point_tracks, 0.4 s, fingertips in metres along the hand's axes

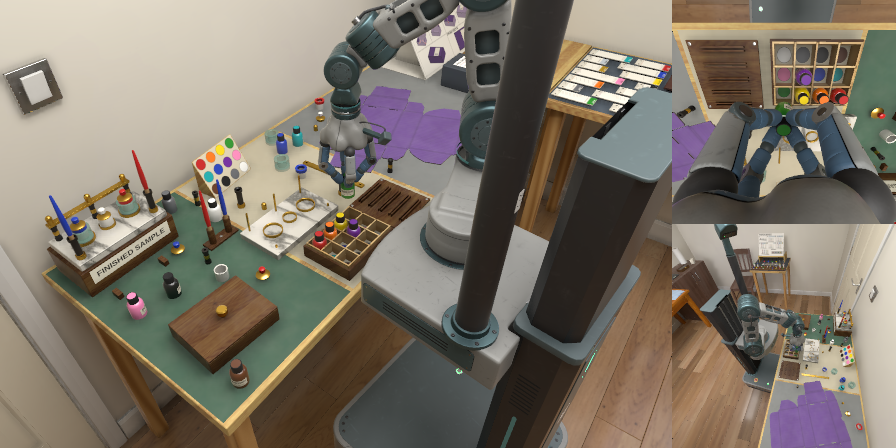R 25 -107 1149, 3 74 67, -99 11 -7, 15, tips 0 -17 156, 17 0 157, 0 17 157, -17 0 157. Base. Camera 1595, -3 -74 -67
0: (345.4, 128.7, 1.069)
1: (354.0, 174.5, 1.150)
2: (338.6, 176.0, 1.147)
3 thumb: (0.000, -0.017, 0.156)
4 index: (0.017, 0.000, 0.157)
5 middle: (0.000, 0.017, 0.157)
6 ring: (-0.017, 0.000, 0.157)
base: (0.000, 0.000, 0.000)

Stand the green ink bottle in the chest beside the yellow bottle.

0: (348.6, 138.4, 1.080)
1: (354.0, 183.5, 1.160)
2: (345.2, 184.4, 1.159)
3 thumb: (0.000, -0.005, 0.150)
4 index: (-0.003, 0.000, 0.146)
5 middle: (-0.002, -0.005, 0.145)
6 ring: (0.005, 0.000, 0.144)
